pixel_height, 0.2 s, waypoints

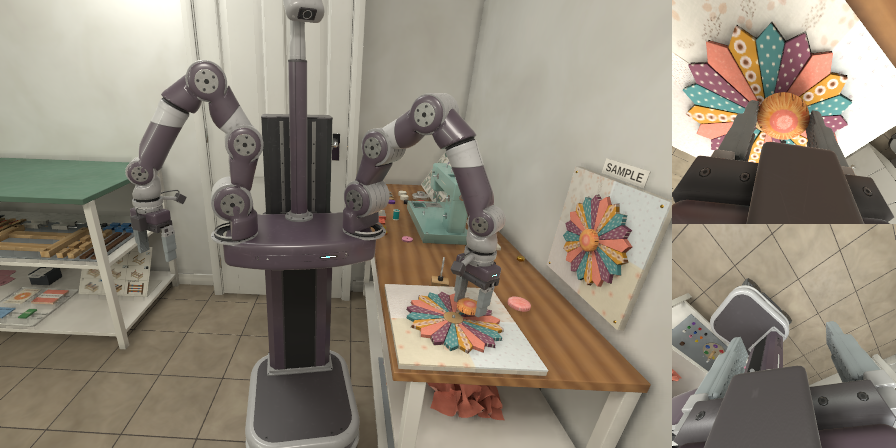R -473 448 854, 0 100 0, -90 0 43, 94. L 351 508 736, 1 100 1, 47 0 -88, 58. Base. Camera 576, 1 38 92, 100 -3 0

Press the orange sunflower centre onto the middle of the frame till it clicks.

R156250128500500500500 L457304061500500501490 B500500500
